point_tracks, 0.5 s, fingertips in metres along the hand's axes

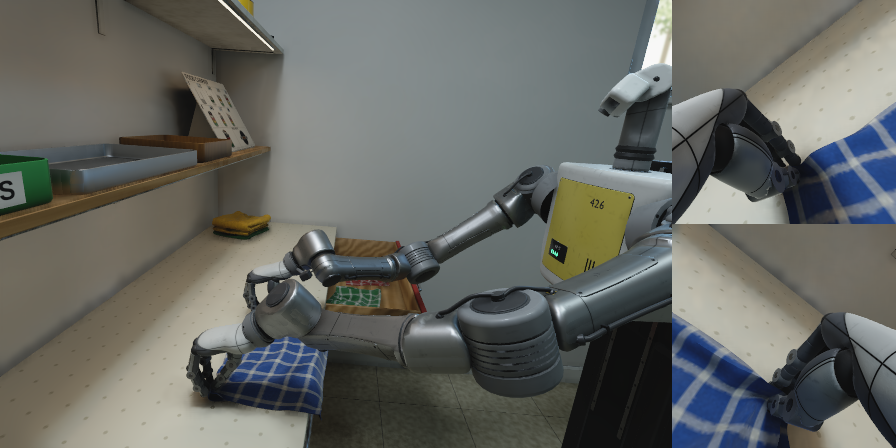R -211 224 981, -28 93 26, -96 -28 -4, 0, tips 16 36 134, 24 51 135, 7 53 136, -12 52 131. L -236 296 703, -28 92 26, 96 28 4, 0, tips 17 -41 134, 25 -56 136, 6 -55 135, -11 -52 131. Base. Camera 1313, 7 -96 -26
0: (265.2, 267.3, 0.950)
1: (258.4, 309.1, 0.981)
2: (251.1, 307.1, 0.980)
3 thumb: (0.016, 0.036, 0.134)
4 index: (0.024, 0.051, 0.135)
5 middle: (0.007, 0.053, 0.136)
6 ring: (-0.012, 0.052, 0.131)
10: (222.4, 325.9, 0.671)
11: (215.1, 381.5, 0.703)
12: (204.8, 378.7, 0.702)
13 thumb: (0.017, -0.041, 0.134)
14 index: (0.025, -0.056, 0.136)
15 middle: (0.006, -0.055, 0.135)
16 ring: (-0.011, -0.052, 0.131)
base: (0.000, 0.000, 0.000)

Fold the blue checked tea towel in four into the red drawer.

0: (265.3, 267.6, 0.950)
1: (258.5, 309.4, 0.981)
2: (251.1, 307.3, 0.981)
3 thumb: (0.017, 0.047, 0.131)
4 index: (0.023, 0.045, 0.132)
5 middle: (0.006, 0.047, 0.134)
10: (224.8, 324.3, 0.671)
11: (220.6, 380.6, 0.703)
12: (210.2, 378.3, 0.702)
13 thumb: (0.018, -0.052, 0.131)
14 index: (0.023, -0.048, 0.133)
15 middle: (0.006, -0.052, 0.134)
16 ring: (-0.011, -0.053, 0.131)
